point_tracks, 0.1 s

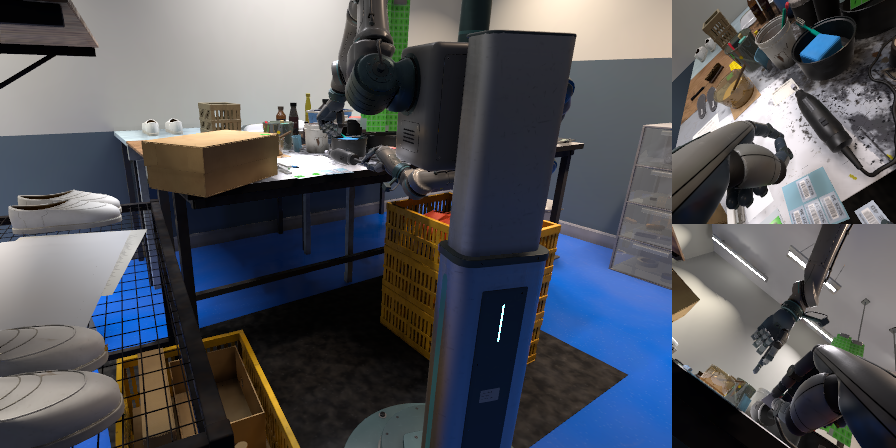R 100 -203 1381, -57 8 82, -20 -98 -4, 0, tips 15 42 121, 24 54 121, 6 53 122, -8 28 64, -17 31 57. L 2 -283 1411, 13 98 12, 57 2 -82, 0, tips 33 -78 94, 29 -110 116, 6 -29 74, -8 -26 69, -19 -28 64. Camera 1083, 1 -95 -32
0: (390.2, 153.7, 1.283)
1: (366.1, 164.4, 1.382)
2: (364.9, 158.4, 1.381)
3: (0.015, 0.042, 0.121)
4: (0.024, 0.054, 0.121)
5: (0.006, 0.053, 0.122)
6: (-0.008, 0.028, 0.064)
7: (-0.017, 0.031, 0.057)
10: (330.9, 102.6, 1.397)
11: (337.3, 138.5, 1.402)
12: (333.9, 139.4, 1.419)
13: (0.033, -0.078, 0.094)
14: (0.029, -0.110, 0.116)
15: (0.006, -0.029, 0.074)
16: (-0.008, -0.026, 0.069)
17: (-0.019, -0.028, 0.064)

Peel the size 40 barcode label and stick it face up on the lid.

0: (390.3, 152.1, 1.282)
1: (366.2, 162.9, 1.380)
2: (365.0, 156.9, 1.379)
3: (0.016, 0.054, 0.116)
4: (0.022, 0.048, 0.119)
5: (0.006, 0.047, 0.119)
6: (-0.008, 0.029, 0.063)
10: (330.9, 101.0, 1.395)
11: (337.3, 137.0, 1.401)
12: (333.9, 137.9, 1.417)
15: (0.005, -0.028, 0.074)
16: (-0.009, -0.026, 0.068)
17: (-0.018, -0.029, 0.065)
